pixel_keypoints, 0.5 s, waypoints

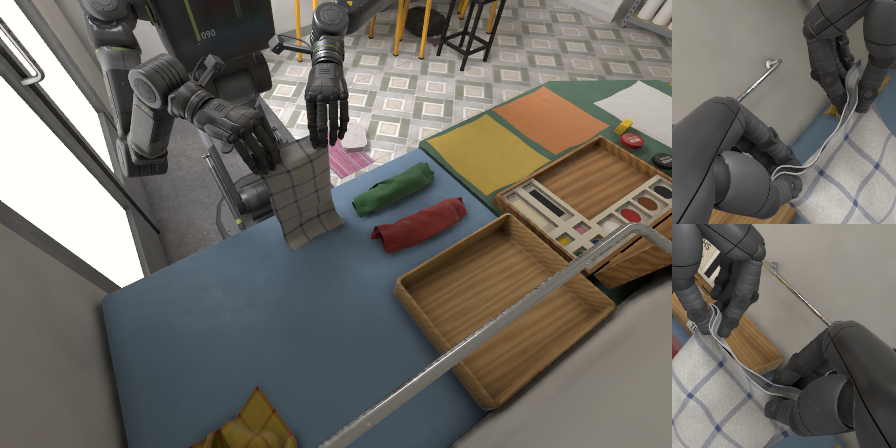R -119 -118 595, 47 67 57, 76 2 -65, 0, tips 15 37 126, 22 52 126, 4 51 127, -12 47 122, -28 49 109. L -34 -161 622, 0 91 42, 4 -42 91, 0, tips 15 -38 124, 21 -52 126, 4 -50 125, -12 -47 122, -28 -50 109. Base. Camera 663, -2 -57 -82

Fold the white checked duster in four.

R393328573427409570436408567t501518494i498490496m500494497l500500500 L473286567476379565475382567t500494499i500504498m500502499l500500500 B500500500
